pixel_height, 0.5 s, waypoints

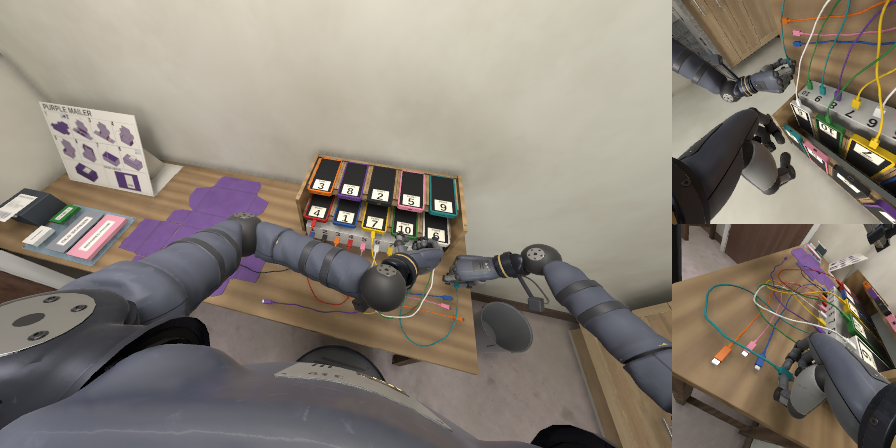R 358 663 239, -7 100 2, -98 -7 18, 1, tips 18 35 105, 18 57 108, 6 45 65, -10 42 58, -21 41 52. L 182 464 284, 11 27 96, -88 -42 22, 5, tips 18 -32 106, 18 -62 108, 6 -43 74, -10 -40 66, -22 -39 60. Base. Head 14 55. Camera 690, 0 82 57, 100 0 0

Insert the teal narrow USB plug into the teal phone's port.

R465273124496502500499t502519489i504480487m500500499r500501499l500501499 L410237226500500500501t501500500i500500500m500500500r500500500l501500499 E501500
